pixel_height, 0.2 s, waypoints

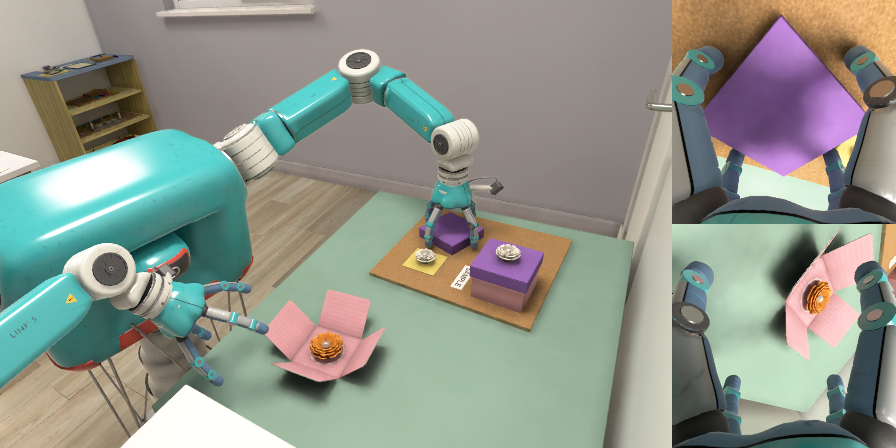R -210 493 505, 58 78 23, 78 -45 -43, 126, tips 0 -72 123, 73 0 123, 0 72 123, -73 0 123. L 199 563 838, 0 100 0, 57 0 -82, 118, tips 0 65 124, 65 0 123, 0 -66 123, -65 0 123. Base. Camera 589, -5 53 85, 100 10 0

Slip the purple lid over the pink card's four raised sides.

R231331096502502499500t500500501m500500501r500500500 L450229027500500500489t500492500i491500500m500508500r507500500 B500500500
